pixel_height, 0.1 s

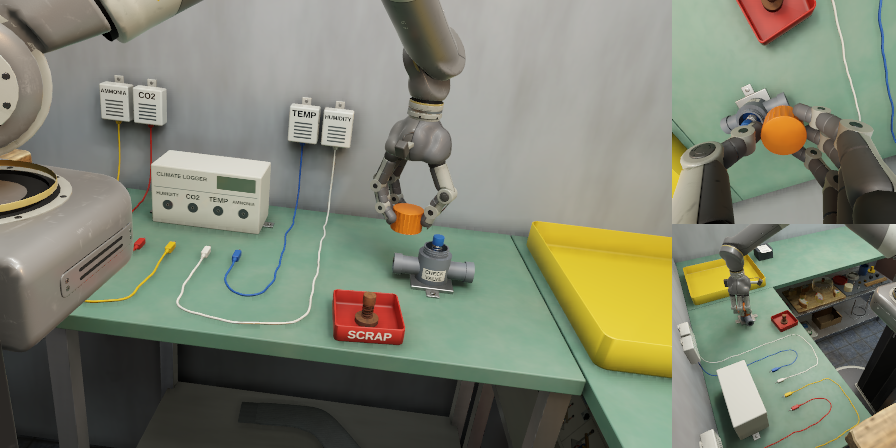R 173 373 949, 0 100 0, -86 0 51, 51, tips 0 -38 175, 30 20 177, 0 36 178, -30 20 178. Base. Camera 507, 4 40 92, 99 -10 0

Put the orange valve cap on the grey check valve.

R427208145500455500485t500525493i500488496m500486497r500485495 B500500500
